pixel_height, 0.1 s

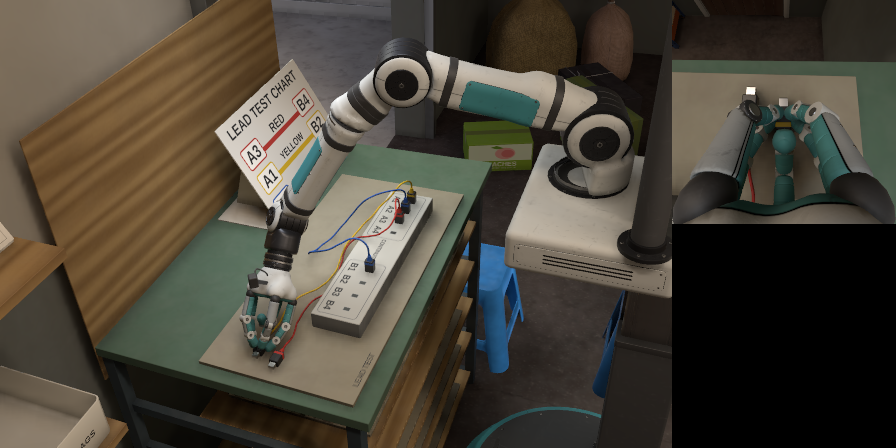R -235 1092 1134, -26 73 -63, -32 55 77, 18, tips 0 -14 146, 13 -3 146, 10 12 150, 13 -17 93, -16 -6 151. Base. Camera 1122, -4 58 81, 100 8 0

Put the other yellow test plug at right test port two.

R260341028500500500485t500500500i496499499m494494497r500500501l509505496 B500500500
